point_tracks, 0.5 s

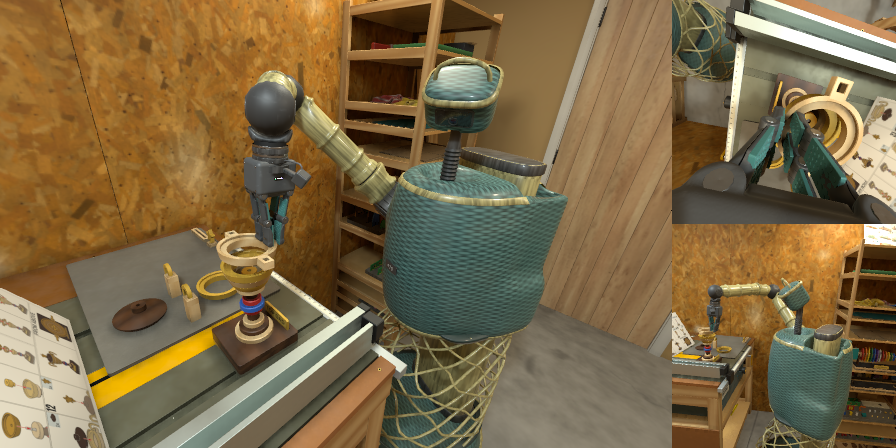R -131 18 598, -9 92 37, -73 19 -66, 11. Base. Camera 1401, 4 -91 -41
0: (269.2, 172.5, 0.554)
1: (275.4, 230.7, 0.609)
2: (261.8, 234.1, 0.588)
base: (0.000, 0.000, 0.000)

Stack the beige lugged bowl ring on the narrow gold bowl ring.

0: (265.4, 179.7, 0.554)
1: (272.3, 236.9, 0.609)
2: (263.5, 239.6, 0.596)
